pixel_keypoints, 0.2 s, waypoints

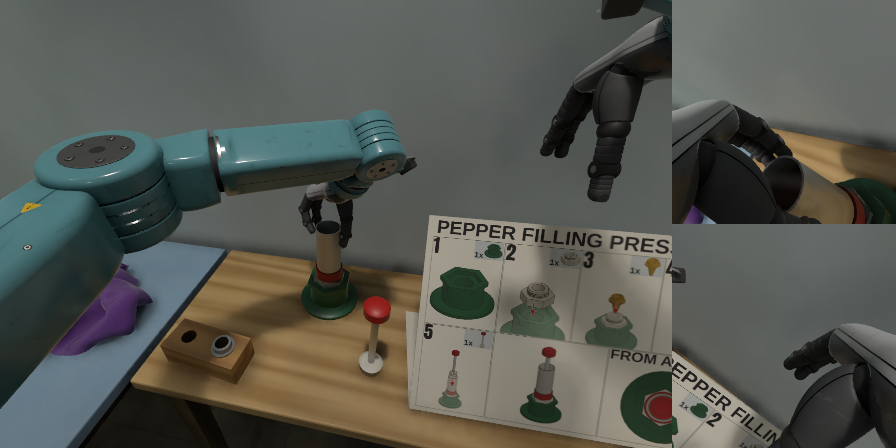R 258 -64 323, 0 83 56, 23 -54 81, 96, tips 15 -12 123, 21 106 124, 4 106 125. L -13 16 559, 1 83 56, 70 40 -59, 57, tips 15 -11 124, 21 -83 125, 4 -83 126. Base. Camera 499, 0 -83 -56

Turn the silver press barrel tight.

L491424500513519517473504483t500500500i500500500m500500500
